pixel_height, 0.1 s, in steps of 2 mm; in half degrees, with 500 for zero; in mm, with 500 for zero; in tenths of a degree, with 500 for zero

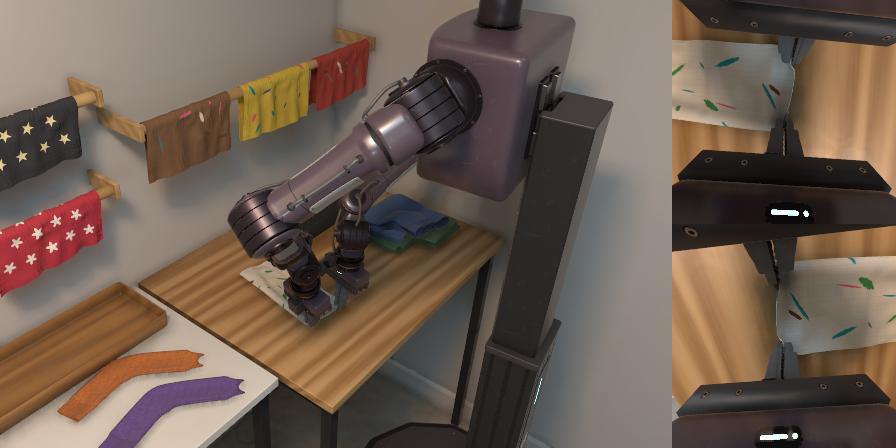R 37 1006 1201, -12 99 5, -70 -12 70, 2. L -33 1005 1132, 8 96 26, 71 13 -70, 2. Base. Camera 1822, 1 54 84, 100 -3 0

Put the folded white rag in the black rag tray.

R340301407500500500498 L310319408500500500498 B500500500
